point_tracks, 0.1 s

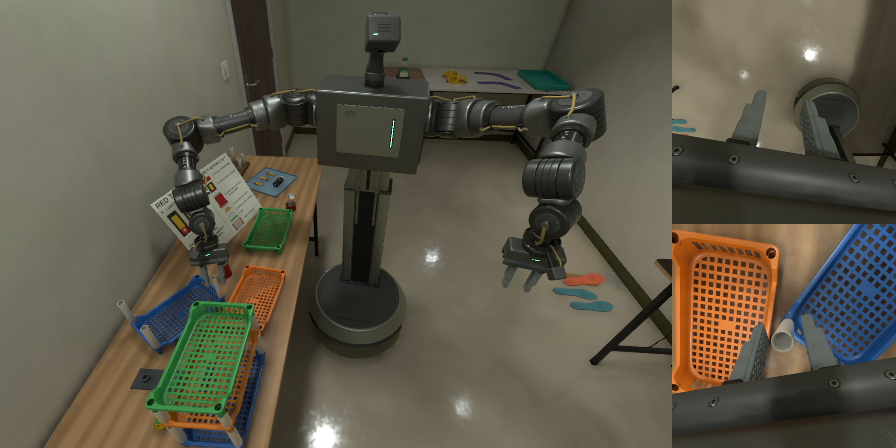R -389 185 1049, 5 93 35, -98 12 -16, 36. L 431 142 775, 0 76 65, -95 -20 23, 36. Base. Camera 943, 1 -76 -65
0: (207.0, 246.7, 1.006)
1: (223.2, 279.2, 1.053)
2: (205.1, 281.8, 1.044)
10: (536.0, 246.8, 0.698)
11: (503.1, 280.0, 0.782)
12: (528.8, 285.7, 0.769)
base: (0.000, 0.000, 0.000)

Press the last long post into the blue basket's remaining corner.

0: (206.2, 237.9, 0.984)
1: (222.7, 271.7, 1.030)
2: (204.2, 274.0, 1.022)
10: (536.2, 246.6, 0.699)
11: (503.3, 279.8, 0.783)
12: (528.9, 285.6, 0.770)
